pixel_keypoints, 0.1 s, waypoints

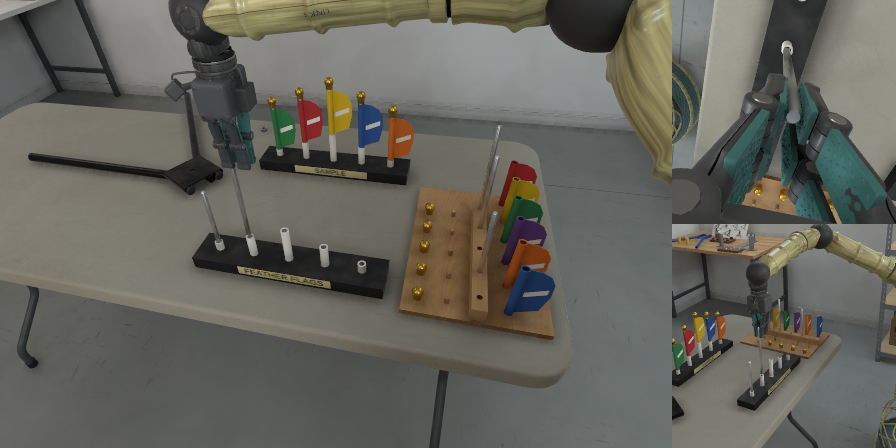R -170 -117 717, 5 75 66, 25 -65 72, 9. Camera 1394, -5 -75 -66

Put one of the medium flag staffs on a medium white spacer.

R389317521402418524406407514
